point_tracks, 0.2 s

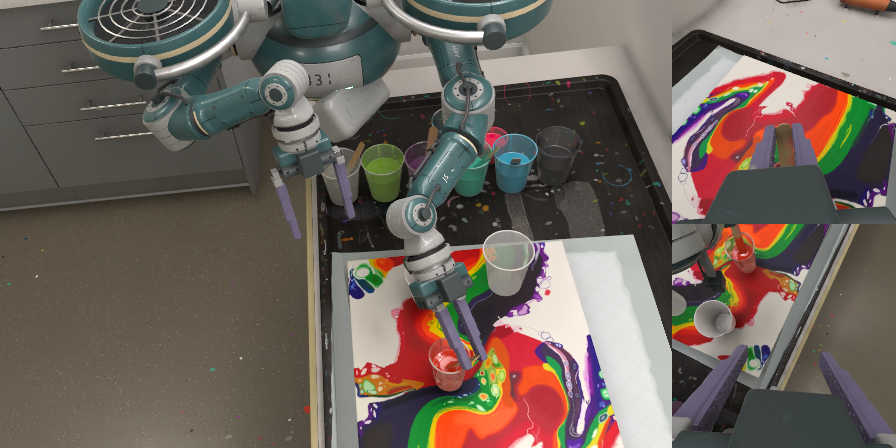R -21 -6 1156, 23 83 51, -92 35 -17, 80. L 203 198 1098, 41 91 9, -85 41 -33, 17. Camera 1168, -11 -63 -77
0: (302.3, 151.9, 1.095)
1: (350.8, 208.0, 1.165)
2: (291.8, 230.6, 1.148)
10: (439.4, 283.0, 1.088)
11: (461.2, 361.7, 1.092)
12: (481.0, 349.9, 1.105)

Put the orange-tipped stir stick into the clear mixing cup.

10: (440.9, 268.5, 1.055)
11: (464.1, 349.3, 1.060)
12: (483.0, 338.1, 1.072)
